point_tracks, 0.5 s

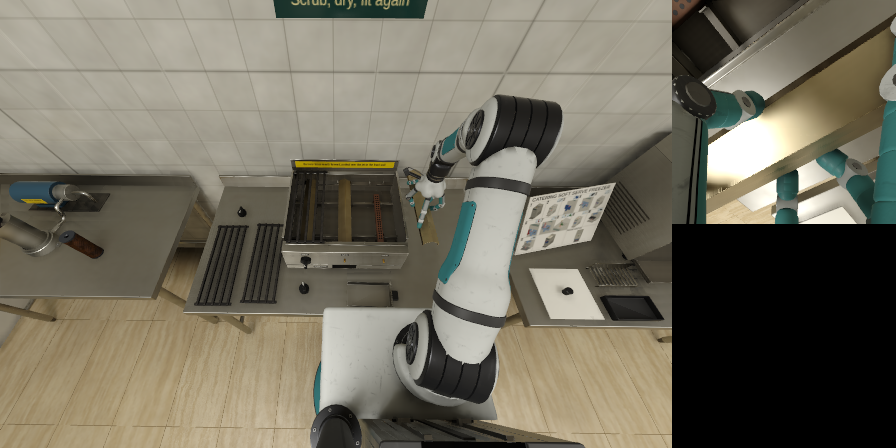R 335 -78 978, 1 54 84, 100 -2 0, 54, tips 0 -35 145, 103 -35 137, 18 30 145, -18 30 145, -104 -35 137. Base. Camera 1044, 0 -54 -84
0: (431.2, 181.8, 0.877)
1: (412.0, 203.0, 0.978)
2: (430.9, 202.6, 0.978)
3: (0.000, -0.035, 0.145)
4: (0.103, -0.035, 0.137)
5: (0.018, 0.030, 0.145)
6: (-0.018, 0.030, 0.145)
7: (-0.104, -0.035, 0.137)
base: (0.000, 0.000, 0.000)

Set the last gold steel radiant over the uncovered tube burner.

0: (392.6, 177.5, 0.938)
1: (379.9, 197.7, 1.038)
2: (394.2, 197.8, 1.038)
3: (0.000, 0.003, 0.122)
4: (0.100, -0.032, 0.140)
5: (0.012, -0.003, 0.129)
6: (-0.012, -0.004, 0.129)
7: (-0.100, -0.033, 0.141)
